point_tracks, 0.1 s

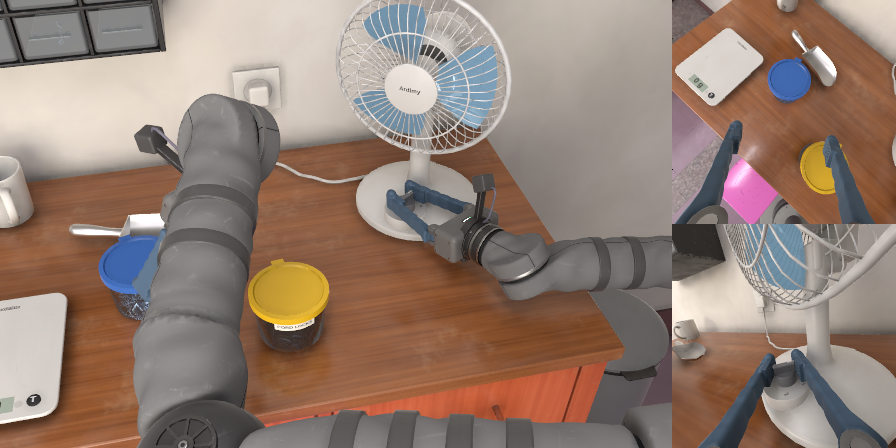R 110 -45 1200, -62 -42 66, 78 -41 47, 24. L -179 43 912, -30 49 82, 70 -47 54, 124. Camera 801, -1 -76 -65
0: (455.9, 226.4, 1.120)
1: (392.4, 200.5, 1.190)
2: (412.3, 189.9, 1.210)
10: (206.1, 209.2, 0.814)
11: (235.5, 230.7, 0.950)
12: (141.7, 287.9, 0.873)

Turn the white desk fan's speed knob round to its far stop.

0: (442.5, 233.3, 1.109)
1: (392.6, 198.7, 1.193)
2: (413.1, 192.4, 1.205)
10: (205.8, 209.3, 0.813)
11: (235.3, 230.8, 0.950)
12: (141.3, 288.1, 0.872)
